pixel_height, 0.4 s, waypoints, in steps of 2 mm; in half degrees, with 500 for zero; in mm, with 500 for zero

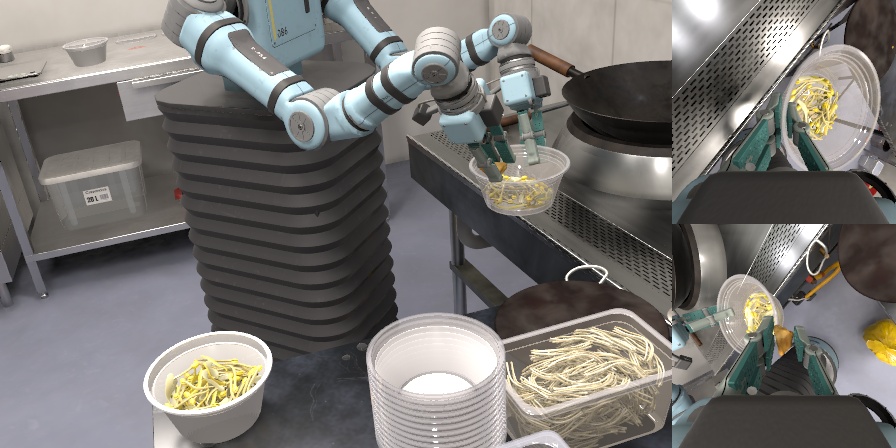R 198 448 1044, 39 86 33, -40 48 -78, 25. L 300 514 1215, 8 88 -47, -47 -39 -79, 5. Camera 1409, -5 45 89, 99 12 0

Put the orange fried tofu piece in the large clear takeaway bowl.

R514151472501496503499 L533154448500500500497
